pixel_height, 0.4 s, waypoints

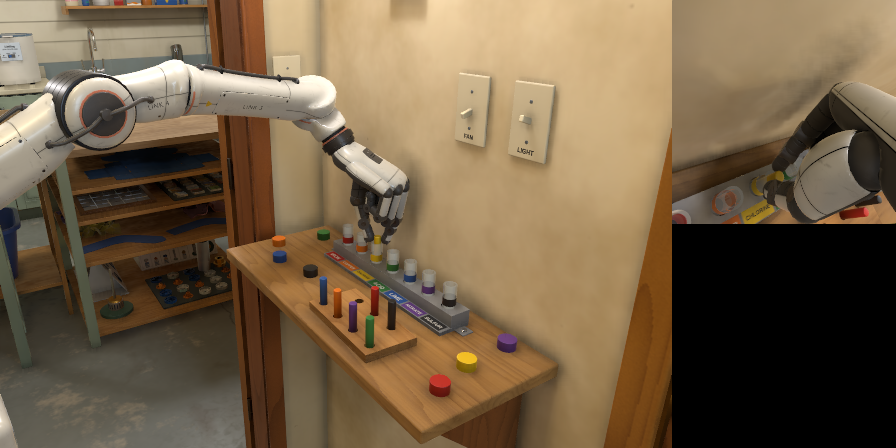R 83 435 1037, -2 100 0, 95 2 -30, 4, tips 22 46 177, 23 80 179, 9 64 89, -15 61 79, -31 60 72. Camera 528, 0 37 93, 100 1 0

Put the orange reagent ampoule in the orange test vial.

R378226109500500500518t500487500i498518500m500498509r500497509l501497507
